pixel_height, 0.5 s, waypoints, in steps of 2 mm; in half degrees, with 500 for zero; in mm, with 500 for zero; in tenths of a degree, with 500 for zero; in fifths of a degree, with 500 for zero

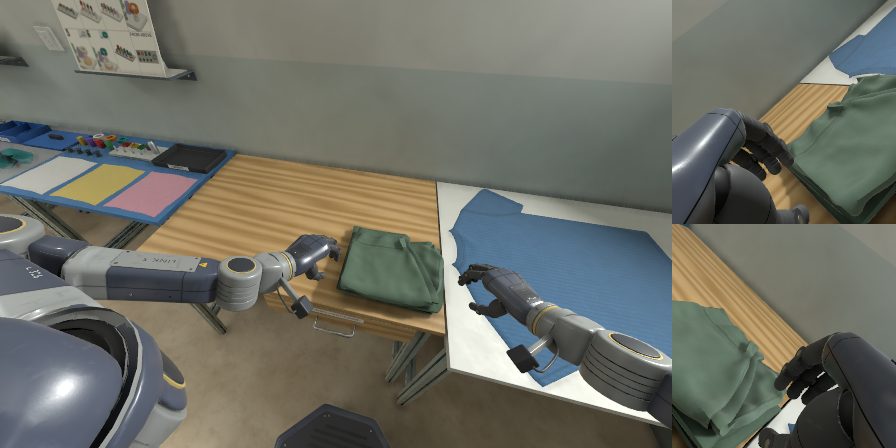R 294 485 256, -14 91 38, -20 -41 89, 36, tips 15 21 124, 21 72 125, 4 72 125, -12 73 122, -27 75 109. L -19 485 330, 30 91 28, -57 41 -72, 37, tips 15 -21 124, 21 -72 125, 4 -73 125, -13 -73 121, -27 -75 109. Base. Head 14 46. Camera 777, 0 72 70, 100 0 0

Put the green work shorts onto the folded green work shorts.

R472289150500500500560t500468499i500531499m500534500r500531500l499529493 L325261150500500500559t500531499i500469499m500467499r500466500l500473494 B500500500
